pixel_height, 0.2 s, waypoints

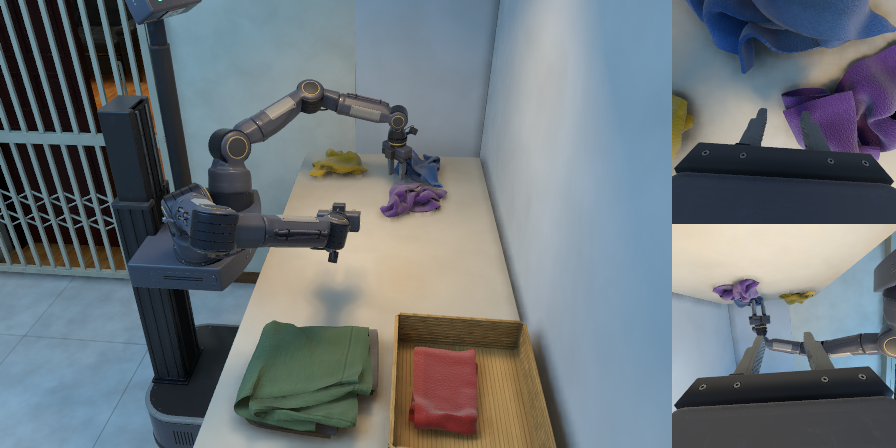R 7 786 1346, 10 31 94, -99 0 11, 52. L 209 920 1855, 2 100 5, 62 2 -79, 45. Base. Camera 973, -1 52 85, 100 1 0

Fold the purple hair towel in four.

R341212188500499500500 L395178036497511504499 B500501500
